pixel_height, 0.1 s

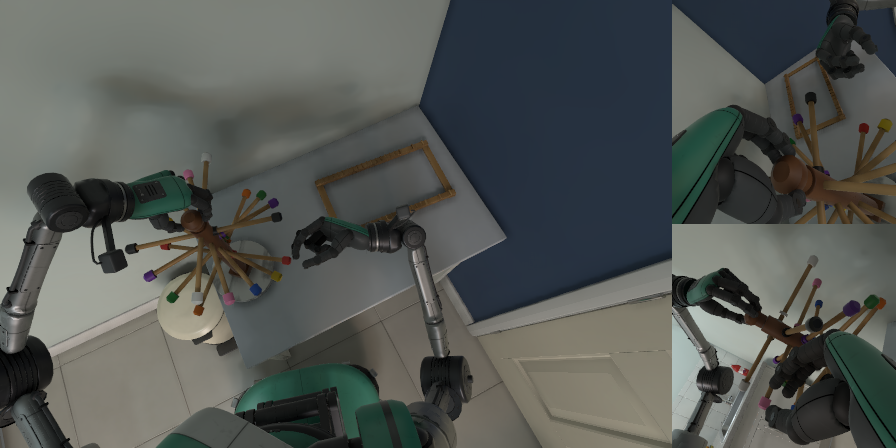R -71 732 198, -72 -12 -69, -70 6 72, 14, tips 15 32 125, 24 61 126, 6 61 125, -10 40 66, -21 39 59. L -268 664 248, 2 100 1, -83 2 -55, 32, tips 15 -24 124, 24 -70 125, 6 -71 125, -10 -43 56, -22 -42 51. Base. Camera 1079, -1 94 34, 100 1 0

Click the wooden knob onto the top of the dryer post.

R302256347t500500500i500500500m500500500r500500500l499500500 L190219414500500500485t500494499i500502499m500503499r500500500l500501501 B500500500
